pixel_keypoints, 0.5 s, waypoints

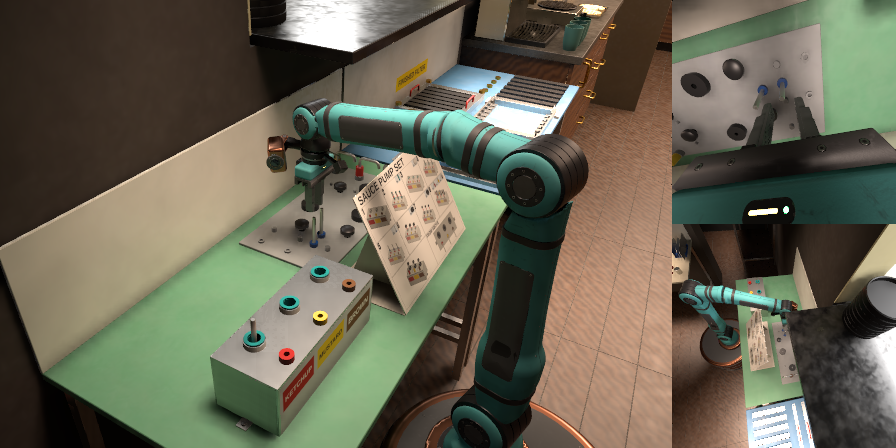R -54 -52 1408, -3 84 54, -49 46 -74, 30. Base. Camera 1666, 3 -84 -54

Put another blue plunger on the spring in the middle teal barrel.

R477431524482486523472499523 B500500500
